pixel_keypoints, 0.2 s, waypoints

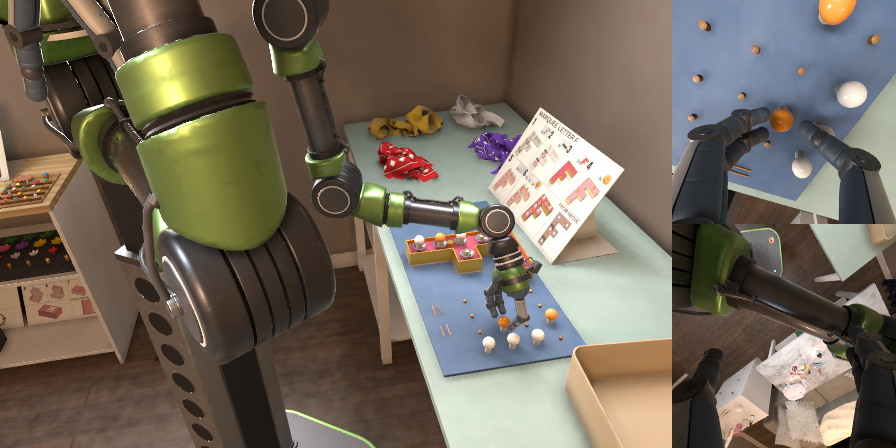R -206 -111 444, 9 82 56, 89 19 -42, 126, tips 0 -75 146, 12 74 147, -12 74 147. L 387 212 1204, 8 81 57, 42 49 -76, 30, tips 0 24 146, 12 -22 146, -12 -23 146. Base. Camera 1736, -9 -82 -56

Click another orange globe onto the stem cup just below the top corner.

R198102500201292500320314500 L672583506675652505660632505t500500500i500500500m500500500 B500500500
